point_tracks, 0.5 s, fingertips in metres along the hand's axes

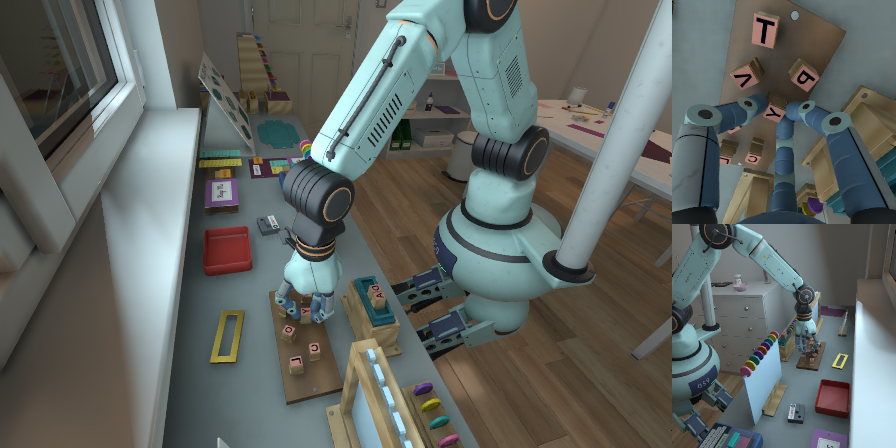R -44 158 582, -8 80 60, 99 -2 17, 14, tips 0 -27 147, 8 5 147, -7 5 147. Camera 515, 8 -80 -59
0: (313.7, 262.1, 0.510)
1: (301.6, 310.6, 0.579)
2: (320.1, 309.3, 0.585)
3 thumb: (0.000, -0.027, 0.147)
4 index: (0.008, 0.005, 0.147)
5 middle: (-0.007, 0.005, 0.147)

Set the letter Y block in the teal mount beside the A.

0: (319.1, 217.8, 0.454)
1: (308.1, 276.8, 0.525)
2: (326.8, 275.1, 0.530)
3 thumb: (0.000, -0.025, 0.146)
4 index: (0.007, 0.004, 0.146)
5 middle: (-0.007, 0.004, 0.147)
